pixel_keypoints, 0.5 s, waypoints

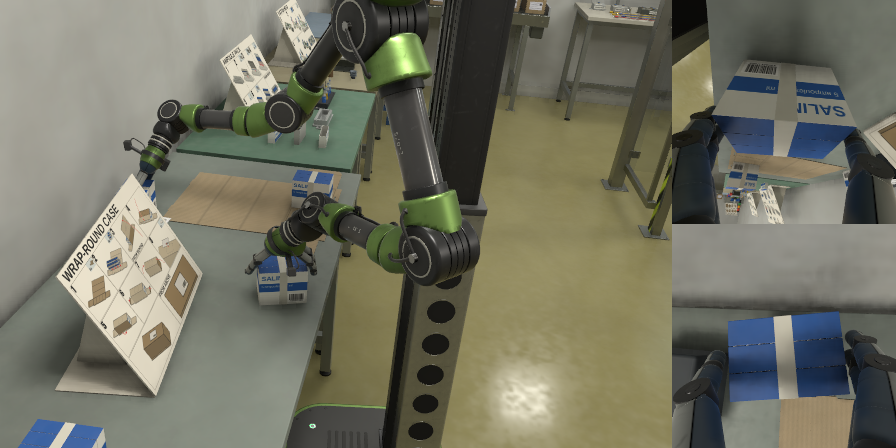R -555 -91 1795, -52 74 42, 2 -49 87, 126, tips 0 -75 146, 12 74 147, -12 74 147. L -126 102 1504, -14 54 83, -98 3 -18, 126, tips 0 75 146, 12 -74 146, -12 -74 147. Base. Camera 908, 6 -87 -49

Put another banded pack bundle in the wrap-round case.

R317401501293469503307436499t500508500i500492500m500492500 L449526501416568502475564501t500492500i500509500m500508500 B500500500
